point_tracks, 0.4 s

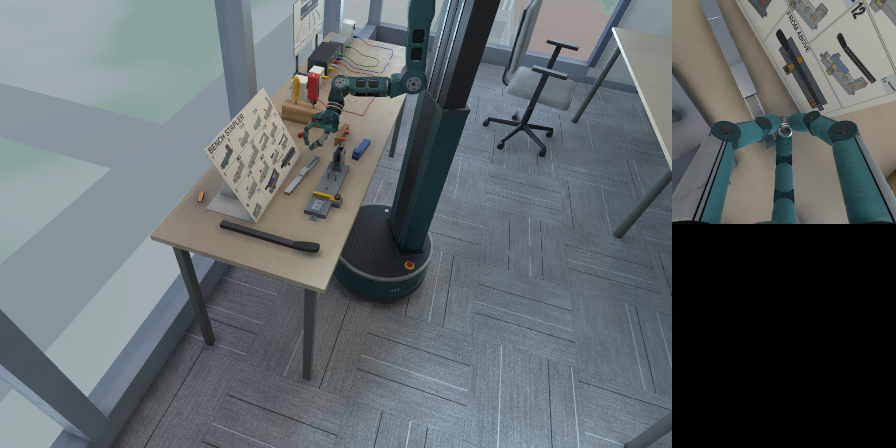R -95 -307 1573, -56 66 50, -24 -71 66, 12, tips 0 -13 152, 13 8 152, -12 7 152. Base. Camera 1024, 7 -69 -72
0: (327.6, 119.3, 1.513)
1: (311.2, 146.0, 1.563)
2: (309.5, 141.3, 1.584)
3: (0.000, -0.013, 0.152)
4: (0.013, 0.008, 0.152)
5: (-0.012, 0.007, 0.152)
base: (0.000, 0.000, 0.000)

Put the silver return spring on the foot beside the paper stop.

0: (325.7, 127.9, 1.444)
1: (313.4, 157.5, 1.500)
2: (310.0, 154.3, 1.508)
3: (0.000, -0.008, 0.150)
4: (0.007, 0.004, 0.149)
5: (-0.007, 0.004, 0.149)
